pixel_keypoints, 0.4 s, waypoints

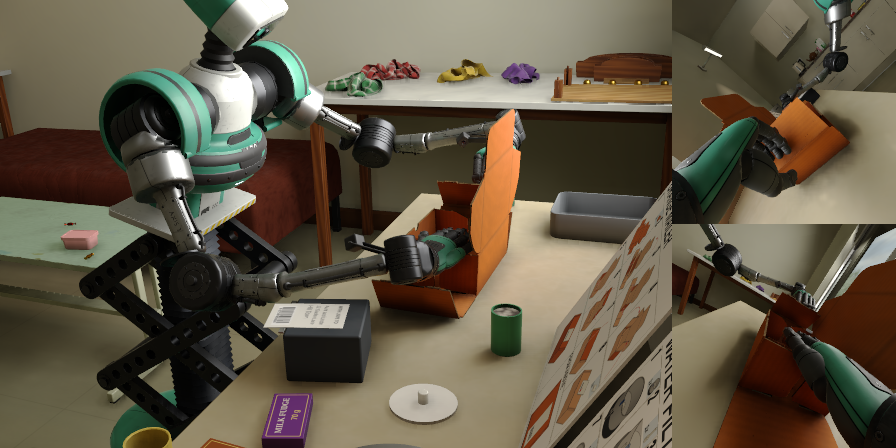R 175 100 1344, 18 64 75, 48 -72 50, 30, tips 56 104 74, 26 144 97, 4 154 102, -18 145 98, -40 123 84. L 301 -52 1518, -9 96 -26, 47 27 84, 24, tips 15 -26 124, 21 -64 125, 4 -66 125, -12 -67 122, -28 -69 109. Base. Camera 1311, -6 -94 -34

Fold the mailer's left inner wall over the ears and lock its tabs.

R590526502590606501602570503t500499501i500500500m500500500r500500500l500499502 L644386482645474474638463478t500498500i500498500m501500500r500500500l500500500 B500500500
